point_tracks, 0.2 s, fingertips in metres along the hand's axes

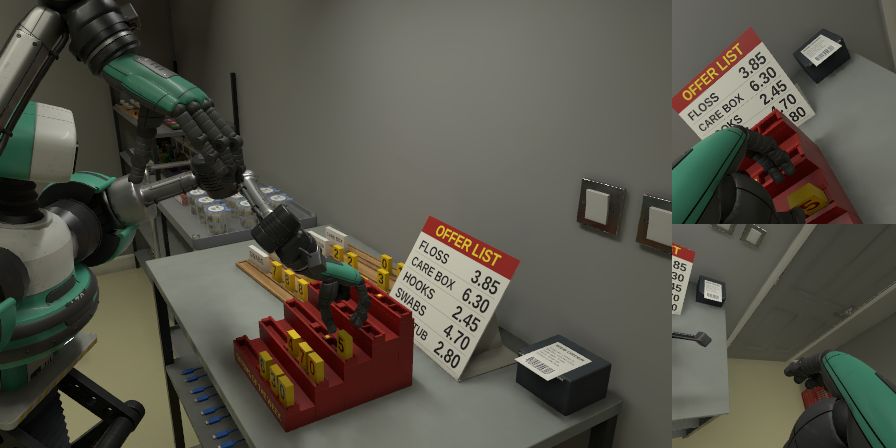R -172 -56 639, 1 94 34, 99 2 -11, 96, tips 15 -12 123, 21 106 124, 4 106 125, -13 107 122, -28 104 102. L 14 172 983, 5 94 35, -87 21 -44, 32, tips 15 -24 125, 24 -71 125, 7 -71 126, -10 -40 61, -21 -40 56. Base. Camera 660, -1 -94 -34
0: (172.7, 64.5, 0.599)
1: (135.9, 172.9, 0.646)
2: (234.0, 174.4, 0.633)
3 thumb: (0.015, -0.012, 0.123)
4 index: (0.021, 0.106, 0.124)
5 middle: (0.004, 0.106, 0.125)
6 ring: (-0.013, 0.107, 0.122)
7 little: (-0.028, 0.104, 0.102)
10: (340.0, 258.7, 0.941)
11: (329.9, 325.5, 0.972)
12: (355.7, 317.1, 0.994)
13 thumb: (0.015, -0.024, 0.125)
14 index: (0.024, -0.071, 0.125)
15 middle: (0.007, -0.071, 0.126)
16 ring: (-0.010, -0.040, 0.061)
17 little: (-0.021, -0.040, 0.056)
base: (0.000, 0.000, 0.000)

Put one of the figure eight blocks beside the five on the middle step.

0: (172.6, 64.4, 0.599)
1: (135.8, 172.8, 0.646)
2: (233.9, 174.3, 0.633)
10: (336.0, 249.8, 0.958)
11: (326.1, 315.8, 0.988)
12: (351.7, 307.7, 1.011)
13 thumb: (0.015, -0.023, 0.125)
16 ring: (-0.010, -0.040, 0.063)
17 little: (-0.021, -0.040, 0.059)
